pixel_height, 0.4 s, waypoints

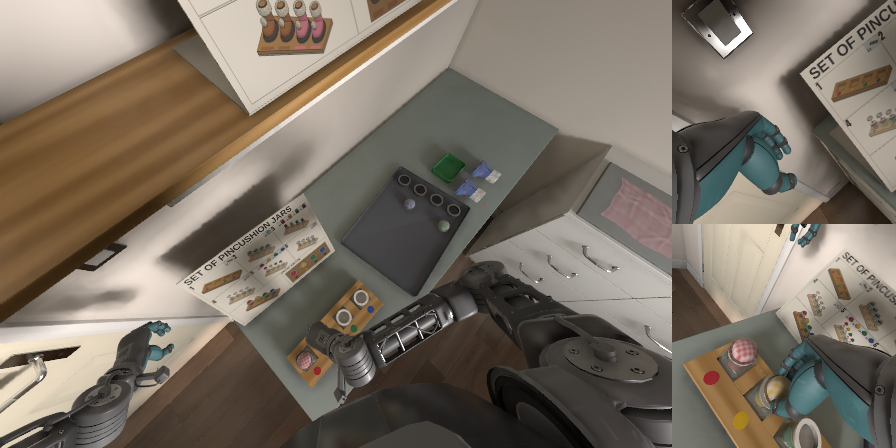R -37 764 -78, 12 99 -5, -90 13 41, 34, tips 15 22 125, 24 71 125, 6 71 125, -10 43 55. L -449 663 -69, -2 100 0, 58 1 -82, 29, tips 15 -25 124, 24 -69 125, 6 -69 126, -10 -40 66. Base. Head -19 69. Camera 872, 0 93 36, 100 0 0

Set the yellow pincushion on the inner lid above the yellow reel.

R323338103501500501486t501512498i499495499m500493498r500500500 L165338209500500500501t500500500i500500501m500500500r500500500 B500500500 E500500
